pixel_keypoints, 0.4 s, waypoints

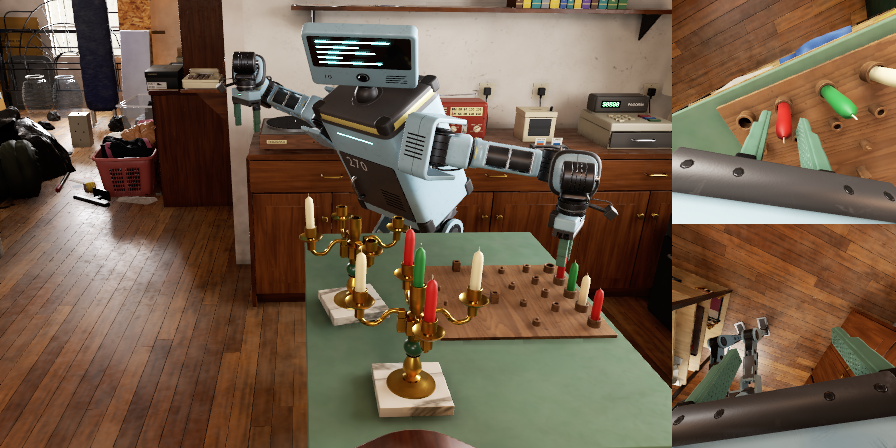R -302 -336 2053, -1 93 38, -63 -30 72, 110. L 553 83 1468, -1 92 38, -54 32 -78, 32. Base. Camera 702, 1 -93 -38

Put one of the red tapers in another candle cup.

L731490505721563504726552504 B500500500
